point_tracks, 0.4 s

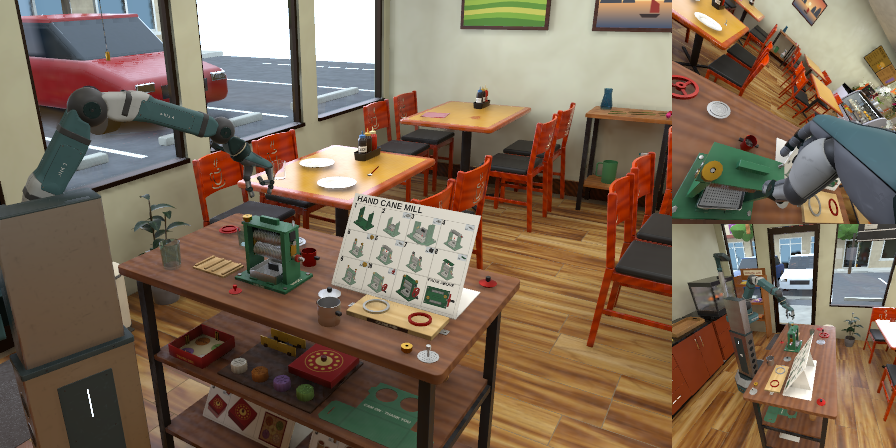R -230 -100 1860, 3 93 36, 85 -21 49, 26, tips 15 18 124, 15 75 125, 6 43 74. Base. Camera 878, -2 -93 -36
0: (256.8, 152.1, 1.818)
1: (252.8, 191.8, 1.849)
2: (266.5, 189.0, 1.872)
3: (0.015, 0.018, 0.124)
4: (0.015, 0.075, 0.125)
5: (0.006, 0.043, 0.074)
base: (0.000, 0.000, 0.000)

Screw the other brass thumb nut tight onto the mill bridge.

0: (257.0, 152.2, 1.817)
1: (252.9, 191.9, 1.848)
2: (266.8, 189.1, 1.871)
5: (0.006, 0.044, 0.074)
base: (-0.111, -0.001, 0.021)
